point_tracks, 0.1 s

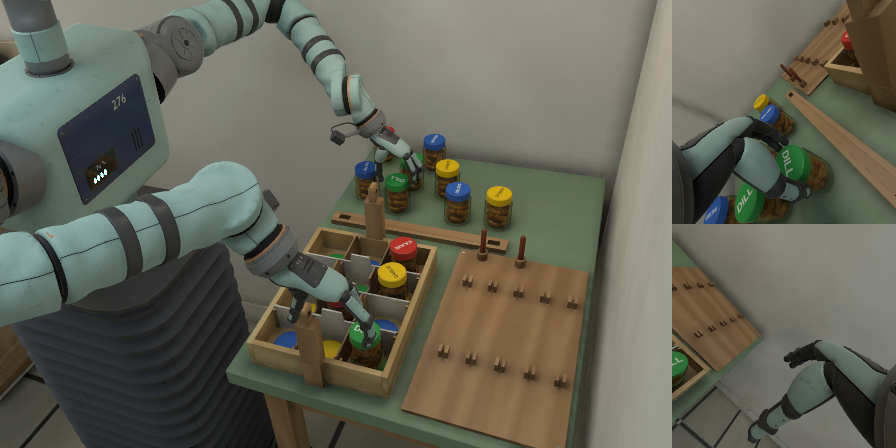R -7 123 742, 9 78 62, 93 17 -34, 81, tips 13 -10 103, 18 89 104, 3 90 105. L 126 -92 1267, 9 78 62, -93 -16 33, 54, tips 13 -5 105, 18 -72 105, 4 -72 105. Base. Camera 1624, -9 -78 -62
0: (319.0, 250.1, 0.668)
1: (291.8, 315.2, 0.759)
2: (368.2, 333.5, 0.726)
3: (0.013, -0.010, 0.103)
4: (0.018, 0.089, 0.104)
5: (0.003, 0.090, 0.105)
10: (393.9, 127.9, 1.192)
11: (378.5, 176.2, 1.279)
12: (413.0, 181.0, 1.254)
13: (0.013, -0.005, 0.105)
14: (0.018, -0.072, 0.105)
15: (0.004, -0.072, 0.105)
base: (0.000, 0.000, 0.000)

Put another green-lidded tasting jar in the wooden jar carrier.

0: (319.0, 250.0, 0.668)
1: (291.7, 315.1, 0.759)
2: (368.1, 333.3, 0.726)
10: (394.2, 130.4, 1.197)
11: (380.7, 178.7, 1.282)
12: (411.4, 182.9, 1.260)
13: (0.013, -0.009, 0.105)
14: (0.018, -0.067, 0.105)
15: (0.004, -0.067, 0.105)
